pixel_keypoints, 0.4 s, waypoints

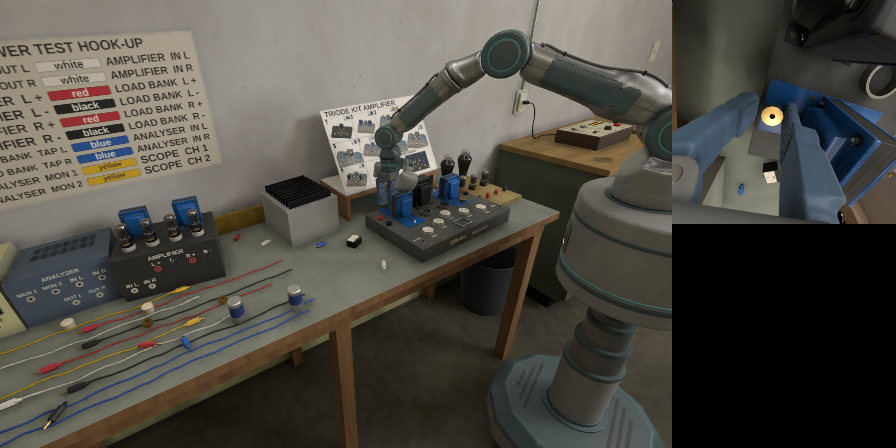R 194 -62 1189, 10 89 44, 54 32 -78, 32. Base. Camera 589, -7 -87 -49

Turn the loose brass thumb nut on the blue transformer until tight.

R553423503548470494562470521 B500500500
